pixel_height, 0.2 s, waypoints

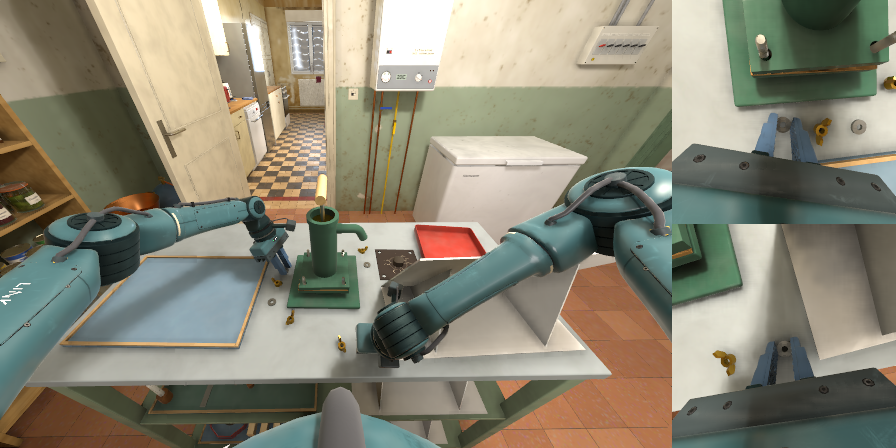R 95 510 241, 1 94 34, 100 0 -3, 20. L -155 509 468, 33 94 -11, -30 -1 -95, 19. Base. Camera 525, 0 59 80, 100 0 0

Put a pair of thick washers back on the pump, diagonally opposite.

R375334046500501499490 L283261041500501501490 B500500500
